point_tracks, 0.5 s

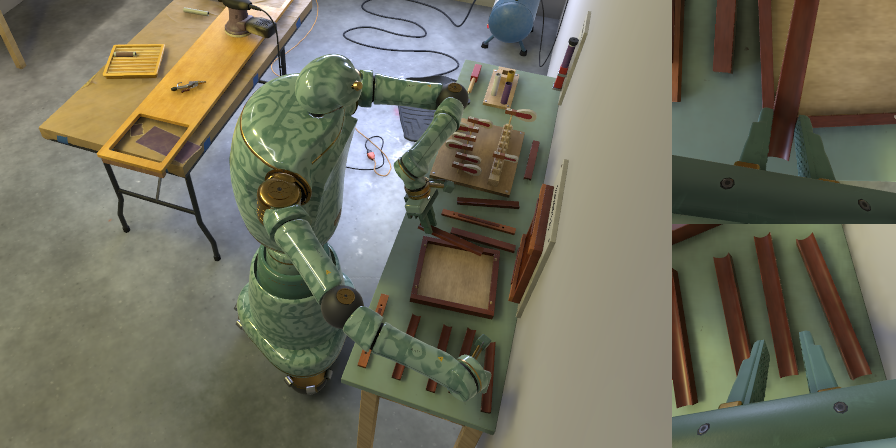R 303 351 1393, 20 18 96, 93 28 -24, 31. L 267 5 1656, 33 74 58, -48 67 -58, 23. Camera 1361, 0 -65 -76
0: (462.8, 374.0, 1.277)
1: (451.8, 367.0, 1.399)
2: (472.6, 374.2, 1.387)
10: (418.6, 192.1, 1.587)
11: (426.3, 229.9, 1.644)
12: (432.1, 219.8, 1.669)

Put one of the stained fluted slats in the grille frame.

0: (462.8, 374.0, 1.277)
1: (451.7, 366.9, 1.399)
2: (472.6, 374.2, 1.387)
10: (417.9, 204.6, 1.581)
11: (428.5, 238.6, 1.647)
12: (430.4, 230.0, 1.668)
